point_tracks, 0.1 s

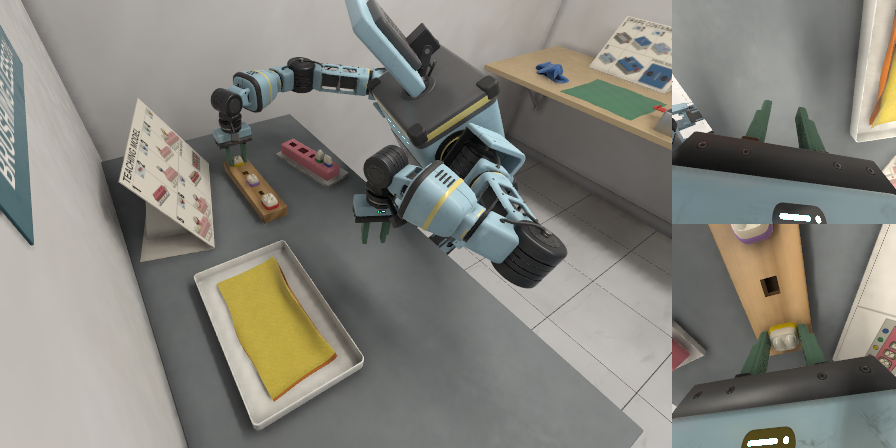R -339 -220 1209, -4 71 70, -83 36 -42, 39. L 92 33 858, -5 72 69, -99 4 -11, 35. Base. Camera 751, 4 -72 -70
0: (230.6, 127.7, 1.124)
1: (244.4, 156.7, 1.221)
2: (228.1, 161.6, 1.196)
10: (379.3, 198.8, 0.775)
11: (361.8, 237.0, 0.855)
12: (383.7, 235.9, 0.861)
base: (0.000, 0.000, 0.000)

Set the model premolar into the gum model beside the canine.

0: (230.2, 126.0, 1.120)
1: (238.8, 156.9, 1.209)
2: (233.3, 158.5, 1.200)
